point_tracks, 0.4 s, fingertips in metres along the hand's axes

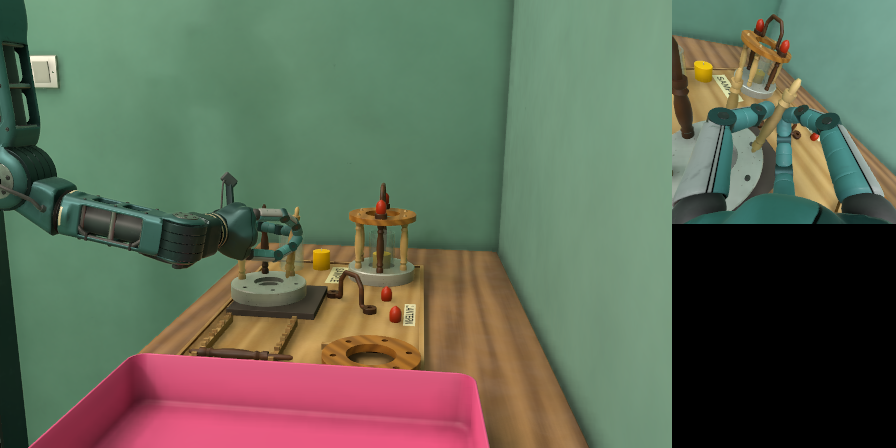R -74 19 1081, 82 6 57, 54 24 -81, 6, tips 0 -21 152, 5 3 150, -6 3 152. Base. Camera 387, 1 -98 -21
0: (231.0, 229.7, 1.013)
1: (289.6, 231.7, 1.091)
2: (296.8, 235.4, 1.070)
3 thumb: (0.000, -0.021, 0.152)
4 index: (0.005, 0.003, 0.150)
5 middle: (-0.006, 0.003, 0.152)
base: (0.000, 0.000, 0.000)

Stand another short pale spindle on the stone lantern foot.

0: (234.7, 244.5, 1.020)
1: (288.3, 233.2, 1.108)
2: (301.4, 237.7, 1.075)
3 thumb: (0.000, 0.005, 0.137)
4 index: (-0.024, -0.014, 0.123)
5 middle: (0.022, -0.013, 0.129)
